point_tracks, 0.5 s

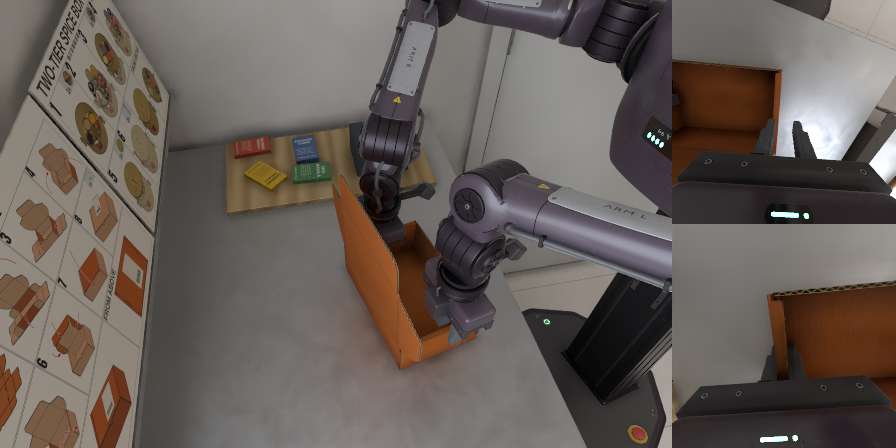R 89 56 970, 6 66 75, 38 68 -63, 9. L 176 161 754, 5 66 75, 38 69 -62, 24. Base. Camera 1653, -5 -66 -75
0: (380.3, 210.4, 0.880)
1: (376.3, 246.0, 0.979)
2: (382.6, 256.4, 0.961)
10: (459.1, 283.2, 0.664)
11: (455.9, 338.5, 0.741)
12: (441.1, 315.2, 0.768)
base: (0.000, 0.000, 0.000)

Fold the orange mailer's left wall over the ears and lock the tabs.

0: (383.7, 210.7, 0.875)
1: (380.2, 247.9, 0.971)
2: (384.6, 255.2, 0.959)
10: (464.6, 284.8, 0.659)
11: (460.3, 340.2, 0.736)
12: (445.3, 316.5, 0.764)
base: (0.010, -0.017, 0.042)
